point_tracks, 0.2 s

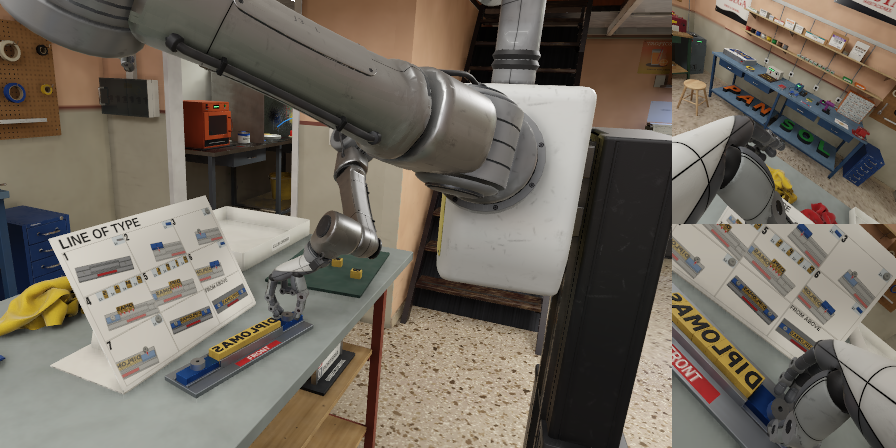R -111 200 1101, -4 96 28, -91 -16 38, 29, tips 15 28 134, 26 73 135, 7 73 136, -11 44 70. L -268 -280 776, -21 32 93, 95 -15 26, 104, tips 9 10 133, 25 -112 135, 6 -113 135, -11 -113 131. Base. Camera 542, 4 -96 -27
0: (286.8, 261.5, 1.067)
1: (295.5, 313.3, 1.092)
2: (276.7, 308.4, 1.111)
3: (0.015, 0.028, 0.134)
4: (0.026, 0.073, 0.135)
5: (0.007, 0.073, 0.136)
6: (-0.011, 0.044, 0.070)
10: (158.1, -8.9, 0.665)
11: (207.4, 46.1, 0.792)
12: (126.7, 50.1, 0.760)
13: (0.009, 0.010, 0.133)
14: (0.025, -0.112, 0.135)
15: (0.006, -0.113, 0.135)
16: (-0.011, -0.113, 0.131)
base: (0.000, 0.000, 0.000)

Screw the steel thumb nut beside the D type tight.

0: (287.8, 262.0, 1.069)
1: (297.8, 311.9, 1.103)
2: (276.1, 310.9, 1.103)
3: (0.015, 0.027, 0.134)
4: (0.026, 0.074, 0.135)
6: (-0.011, 0.044, 0.071)
10: (158.5, -9.0, 0.665)
11: (207.7, 46.0, 0.793)
12: (127.1, 50.0, 0.760)
